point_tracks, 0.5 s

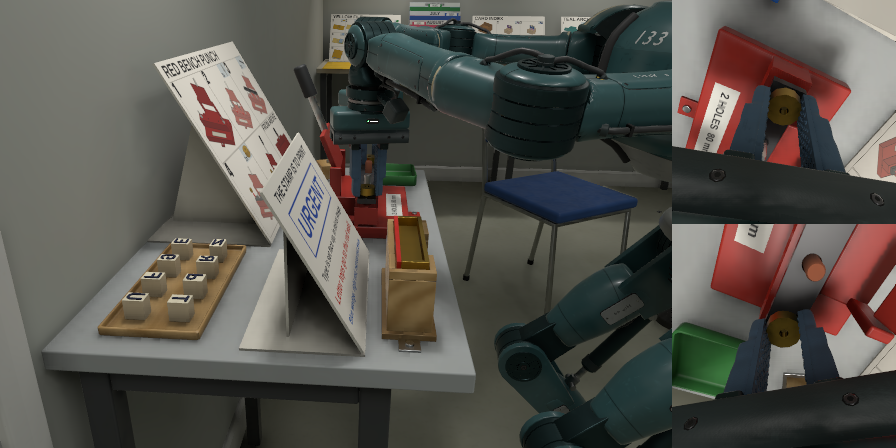R 61 -125 1003, -1 92 39, -85 20 -49, 23. L 48 -57 840, -1 92 38, -99 4 -13, 23. Base. Camera 1126, 1 -93 -38
0: (370.4, 88.5, 0.956)
1: (377.7, 153.4, 1.013)
2: (358.4, 156.6, 0.992)
10: (368.7, 107.7, 0.795)
11: (352.2, 186.5, 0.838)
12: (379.8, 185.6, 0.843)
base: (0.000, 0.000, 0.000)

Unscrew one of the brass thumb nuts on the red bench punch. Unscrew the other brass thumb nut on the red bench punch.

0: (371.1, 88.6, 0.955)
1: (382.9, 154.2, 1.009)
2: (354.1, 156.3, 0.993)
10: (369.4, 106.4, 0.794)
11: (348.5, 184.0, 0.842)
12: (385.0, 185.7, 0.836)
